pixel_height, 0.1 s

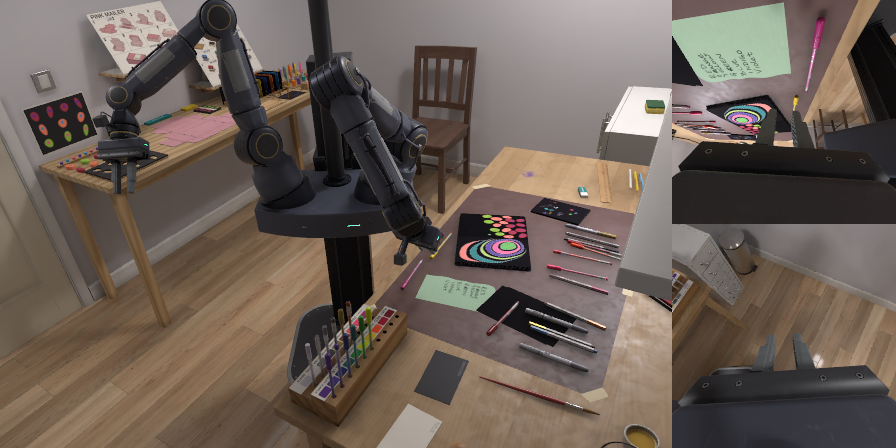R -566 474 1042, -3 80 -60, -100 0 5, 24. L 171 713 1032, 34 80 50, -80 -4 60, 20. Base. Camera 820, -5 51 86, 100 10 0

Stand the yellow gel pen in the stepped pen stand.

R123188347500500500500 L431247091509497490500 B500500500
